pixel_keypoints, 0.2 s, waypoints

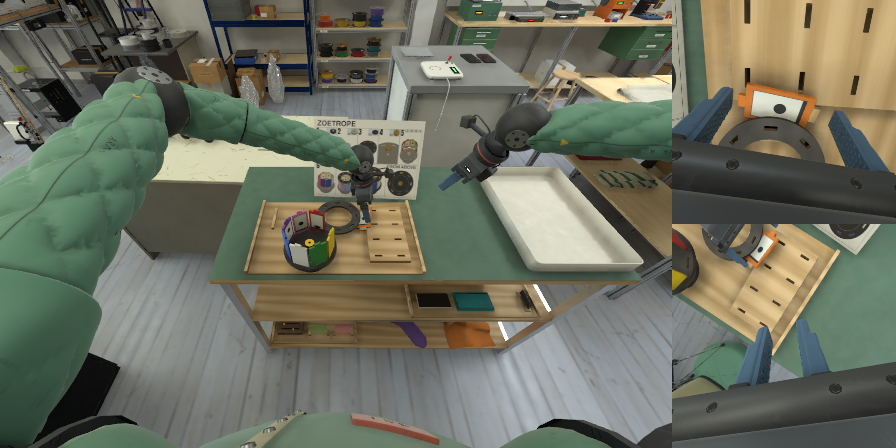R 293 -110 684, -30 36 88, 72 -53 46, 26. L 117 -58 926, 24 63 74, -16 78 -61, 100. Base. Head 0 48. Camera 743, 0 -66 -75

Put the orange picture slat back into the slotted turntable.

R646396500605442500614430500 L527439503530495503533457503 B500500500 E500500
